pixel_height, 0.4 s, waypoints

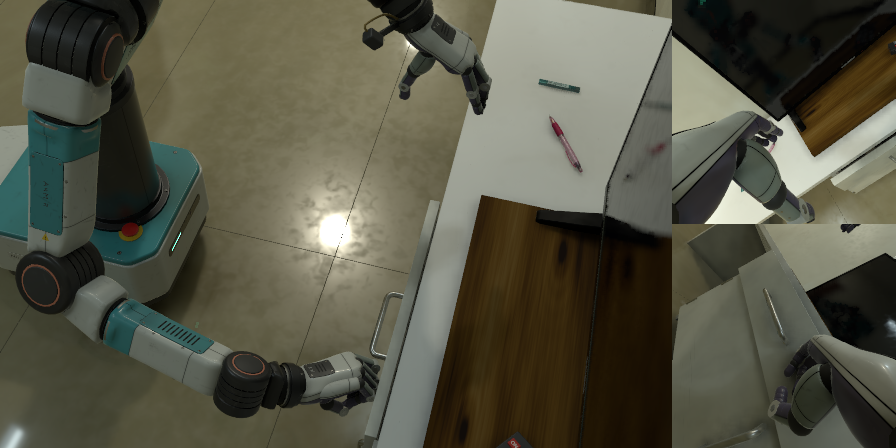R 47 1178 569, 55 82 -16, 75 -40 52, 3, tips 18 32 104, 18 64 105, 7 36 86, -9 32 78, -19 33 70. L 161 854 903, 0 100 0, -96 0 28, 93, tips 15 10 122, 21 -103 119, 4 -105 123, -13 -106 119, -28 -102 98. Camera 1195, 0 79 61, 100 0 0

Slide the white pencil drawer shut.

R371400016500499500501t500500500i500500500m500500500r500500500l501500500 L442098341500500500500
